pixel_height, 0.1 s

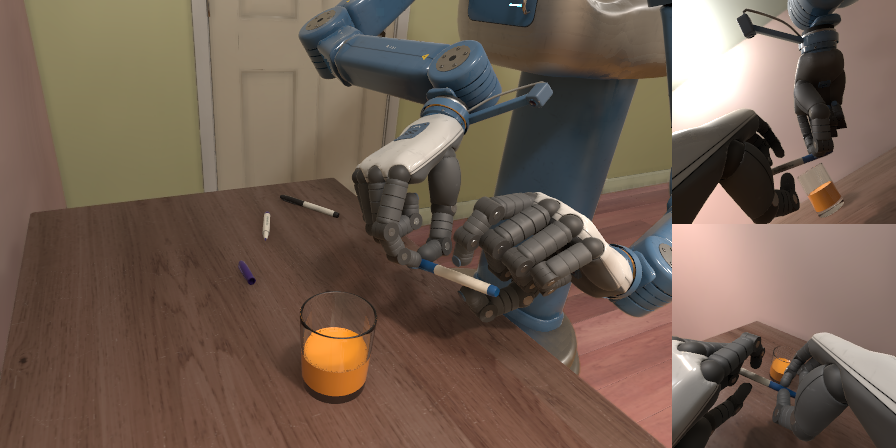R 114 297 493, 7 90 -42, -80 -20 -56, 0, tips 23 53 154, 26 78 158, 9 64 88, -14 61 79, -31 60 72. L 149 280 443, -88 36 -32, 33 93 13, 17, tips 23 -38 156, 24 -92 156, 9 -61 98, -14 -58 85, -31 -56 77. Camera 394, 3 44 90, 100 -6 0

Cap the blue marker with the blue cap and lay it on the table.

R396261087507507499500t500506497i501492495m500500499r500500500l501500500 L478277121498508491499t501498499i499499500m499499507r500501506l501500503
